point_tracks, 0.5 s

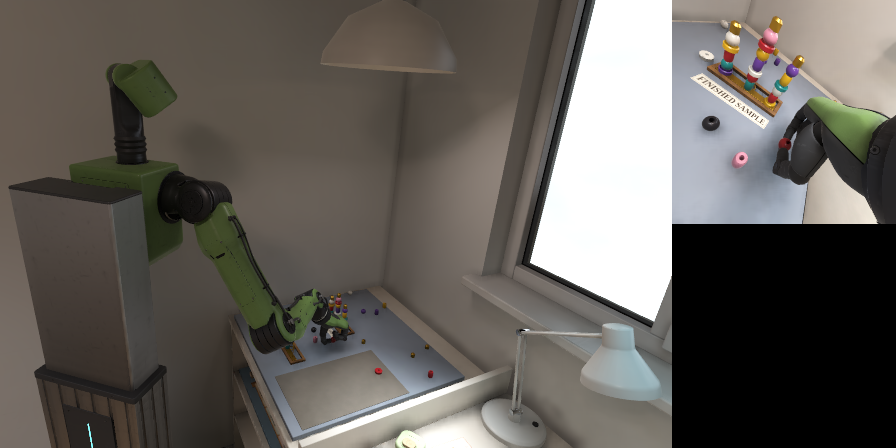R -8 401 1366, -5 94 35, 86 -14 49, 6, tips 18 31 106, 18 60 108, 6 43 70, -10 40 62. Base. Camera 1624, 7 -94 -33
0: (334.2, 311.4, 1.324)
1: (329.3, 343.0, 1.360)
2: (335.9, 340.9, 1.373)
3: (0.018, 0.031, 0.106)
4: (0.018, 0.060, 0.108)
5: (0.006, 0.043, 0.070)
6: (-0.010, 0.040, 0.062)
base: (0.000, 0.000, 0.000)

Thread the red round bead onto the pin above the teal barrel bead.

0: (310.6, 288.4, 1.281)
1: (308.0, 321.8, 1.318)
2: (313.4, 319.3, 1.331)
3: (0.018, 0.033, 0.105)
4: (0.018, 0.057, 0.107)
5: (0.006, 0.043, 0.067)
6: (-0.010, 0.041, 0.060)
